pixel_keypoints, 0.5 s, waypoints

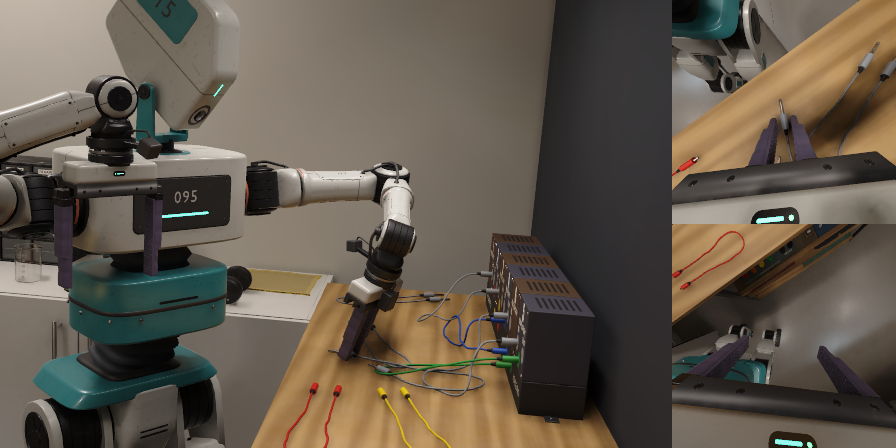R -336 73 1207, -6 98 18, -71 8 -70, 128. L 27 253 1619, -34 87 35, 56 -12 82, 24. Base. Camera 552, 6 -98 -18

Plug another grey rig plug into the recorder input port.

R275452500 L533612500514685494509688506 B500500500
